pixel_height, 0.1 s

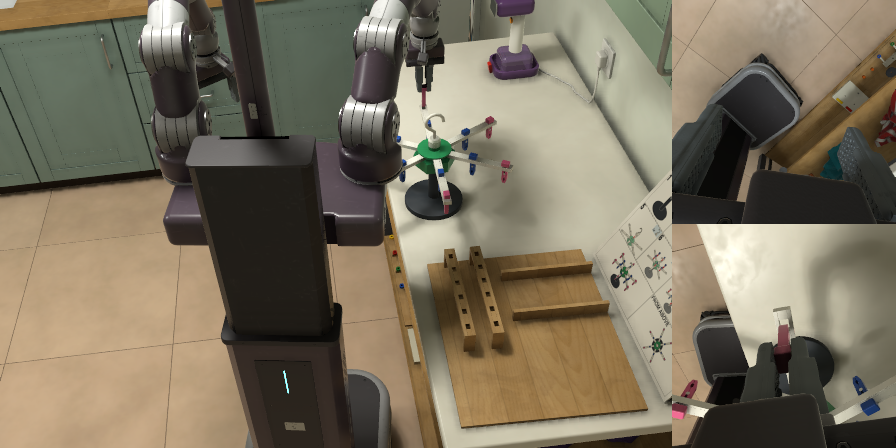R 145 1124 1717, -1 100 0, 100 1 6, 13. L -380 1090 1641, 0 100 0, 82 0 58, 94. Base. Camera 1363, -5 68 73, 100 7 0

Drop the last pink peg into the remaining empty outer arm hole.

R423087230500500500487 L216103273500500500500 B500500500
